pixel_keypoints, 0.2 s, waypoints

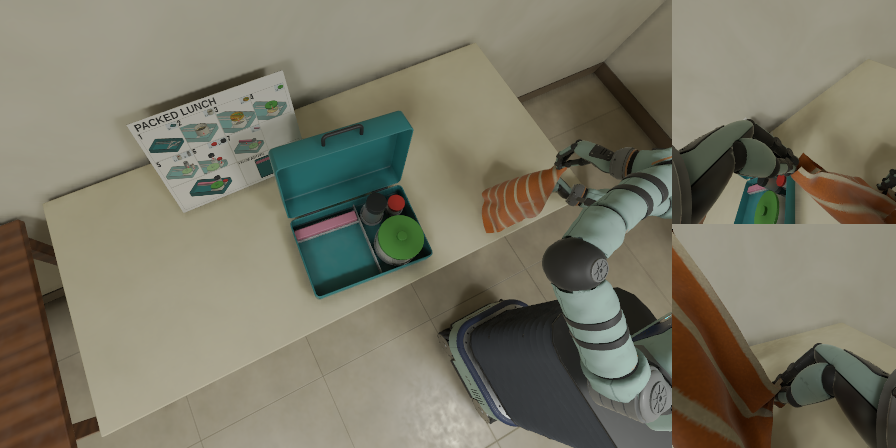R 565 -108 1051, -92 24 32, -17 -96 23, 0, tips 12 33 105, 18 41 105, 4 41 106. L 534 -142 833, -17 22 96, 72 70 -3, 0, tips 12 -38 105, 19 -41 105, 4 -39 105. Base. Camera 1823, 5 -32 -95

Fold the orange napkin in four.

R740417477695445486692436485t502517494i499492497m500494497 L769376492726416493720406494t502487495i497509496m500504498 B500500500
